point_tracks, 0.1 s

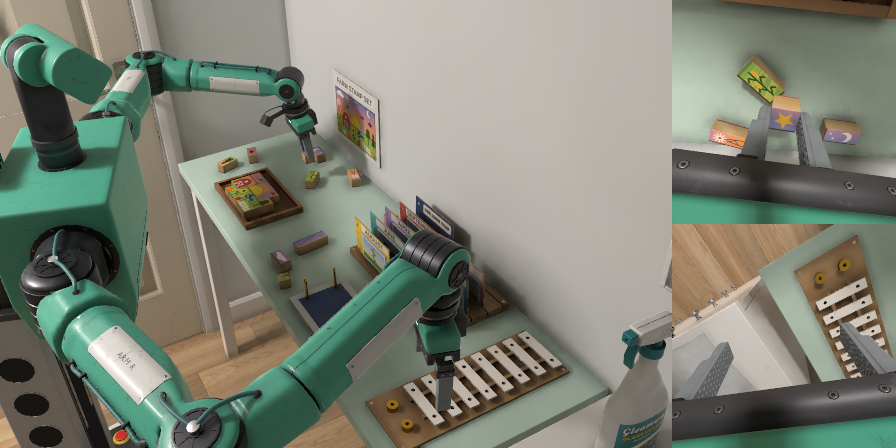R 144 222 1047, 6 82 57, -15 -55 82, 110. L -78 -199 1917, 20 77 61, -38 -51 77, 26. Base. Camera 1004, -6 -82 -57
0: (432.7, 310.7, 0.979)
1: (443.1, 404.0, 0.994)
2: (420.1, 340.9, 1.100)
10: (296.4, 112.8, 1.845)
11: (303.8, 147.0, 1.935)
12: (309.7, 154.3, 1.899)
base: (0.000, 0.000, 0.000)

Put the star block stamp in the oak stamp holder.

0: (432.8, 310.7, 0.979)
1: (443.2, 404.1, 0.994)
2: (420.2, 340.9, 1.100)
10: (275.0, 116.7, 1.833)
11: (283.4, 151.9, 1.919)
12: (288.3, 157.5, 1.892)
